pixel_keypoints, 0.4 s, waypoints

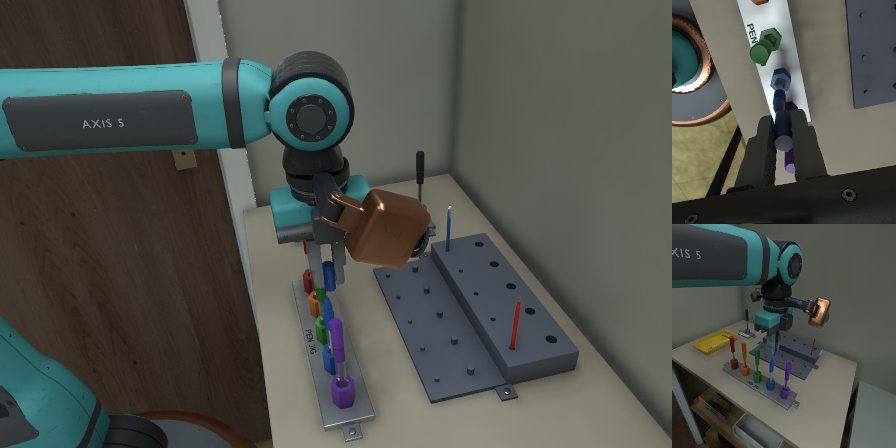R -9 62 664, 8 83 55, 98 -18 13, 14. Camera 597, -8 -83 -56

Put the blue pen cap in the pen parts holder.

R547407567538530561559524560
